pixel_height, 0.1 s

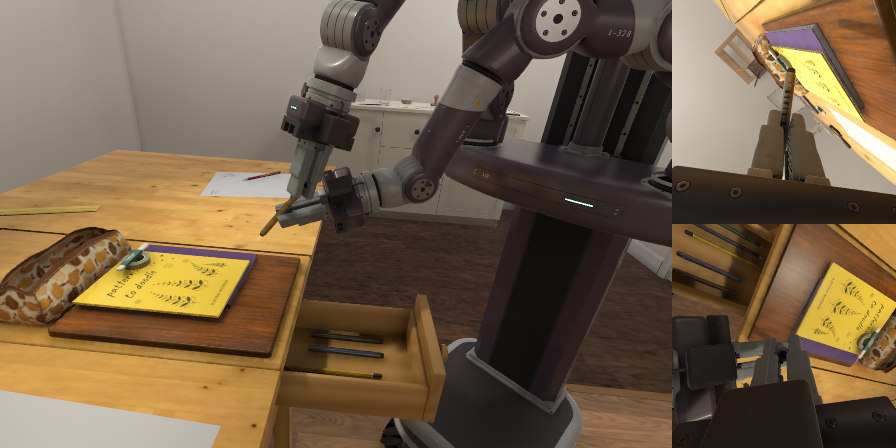R -41 185 507, -27 96 -12, -80 -29 -52, 11. L -70 245 540, -95 28 -14, 28 58 -77, 10. Camera 492, 2 43 90, 100 -6 0

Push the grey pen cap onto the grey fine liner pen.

R298189303500500500489 L284214246500500500490
